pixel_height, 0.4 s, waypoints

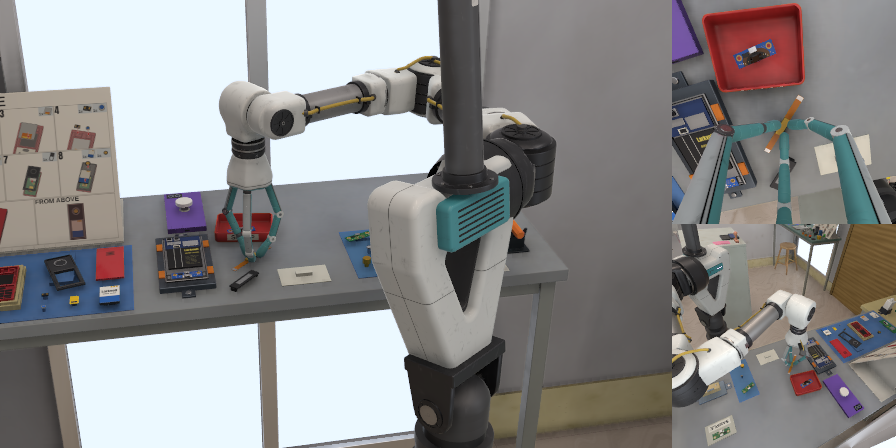R -151 887 1576, 0 100 0, 83 0 -56, 11, tips 0 -12 200, 11 6 200, -10 6 200. Base. Camera 901, 0 46 89, 100 0 0

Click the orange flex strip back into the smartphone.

R252252013500500500489t500500500i492495500m508495500 B500500500
